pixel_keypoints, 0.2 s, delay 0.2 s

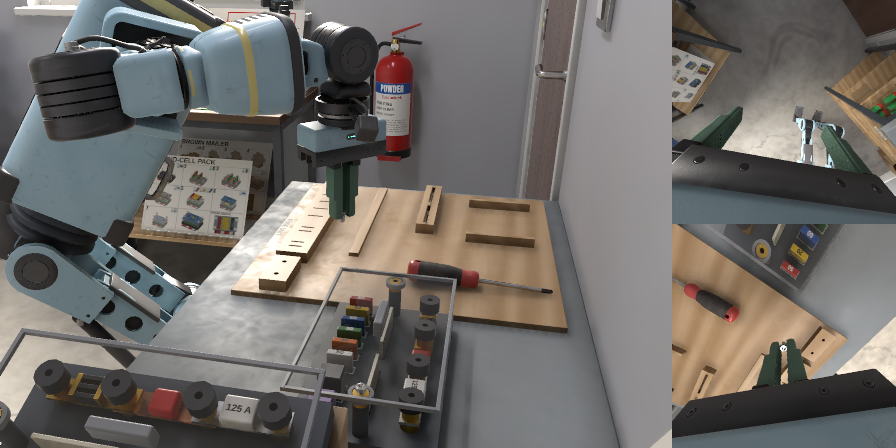R 8 -22 888, 0 92 40, -84 22 -50, 10. L -145 -487 1688, 0 92 39, 30 37 -88, 110. Base. Camera 1255, 0 -92 -39

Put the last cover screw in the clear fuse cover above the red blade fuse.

R550358403554493410541502406 L442150500 B500500500
